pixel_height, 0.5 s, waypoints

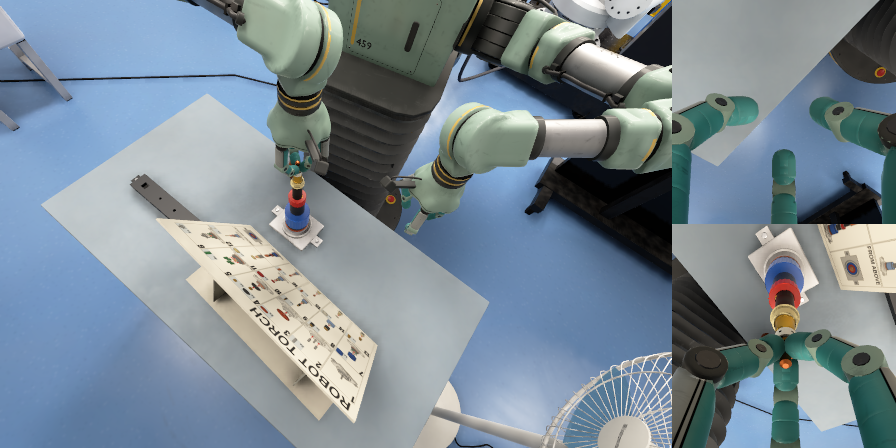R -11 472 334, 0 100 0, -99 0 16, 2, tips 0 -8 146, 9 4 146, -8 6 146. L 228 544 283, 0 100 1, -55 -1 84, 41, tips 0 28 146, 25 -14 146, -25 -14 146. Base. Camera 744, 11 90 42, 99 -12 0

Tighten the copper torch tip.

R297163272500660500498t500514492i482493489m514486489 L415214199500500500501t500500500i500499500m499500500 B500500500
